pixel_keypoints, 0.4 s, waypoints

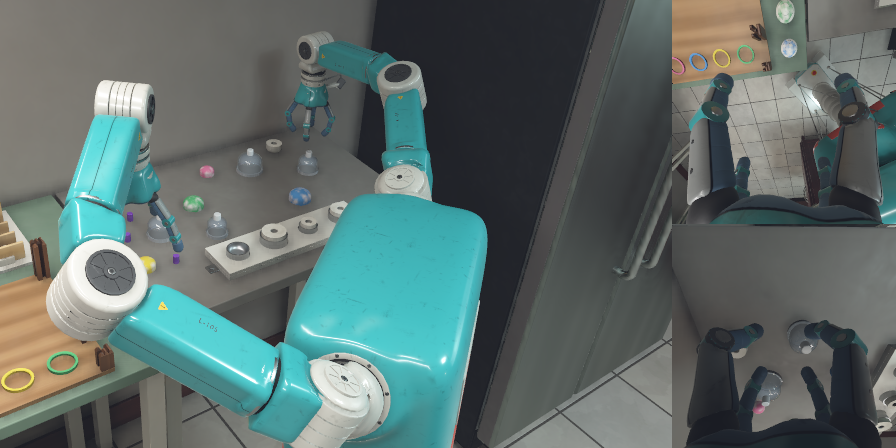R -67 -235 1964, -10 82 56, -12 55 -83, 63, tips 0 -38 123, 38 0 123, 0 39 124, -38 0 123. L -307 15 1200, -9 82 57, 27 -53 81, 126, tips 0 73 123, 73 0 123, 0 -73 123, -73 0 123. Base. Camera 1023, 10 -82 -57

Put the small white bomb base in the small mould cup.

R472299518472353519466377517i501500500m500500500r499500500 L294413500 B500500500
